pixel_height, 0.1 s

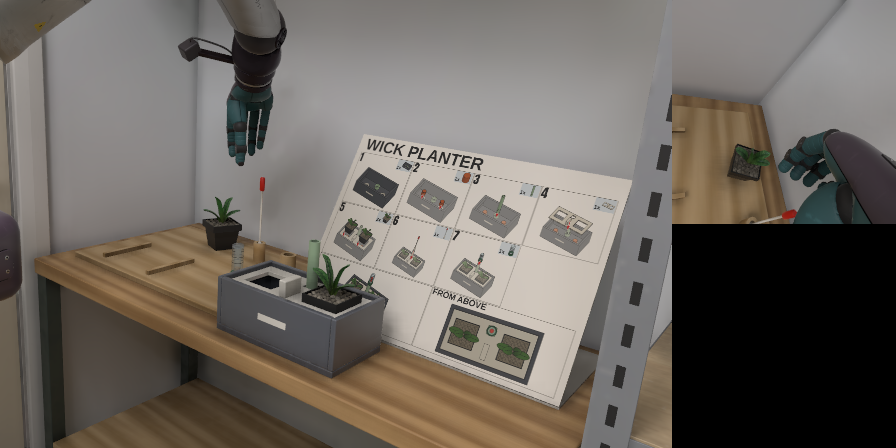R -153 200 1144, 1 100 -1, -23 1 97, 64, tips 15 8 124, 21 86 125, 4 86 125, -12 87 122, -26 82 111. Base. Camera 410, 2 26 96, 100 -7 0

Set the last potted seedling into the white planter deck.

R224145212501480500501t500500500i500500500m500500500r500500500l498505498 B500500500
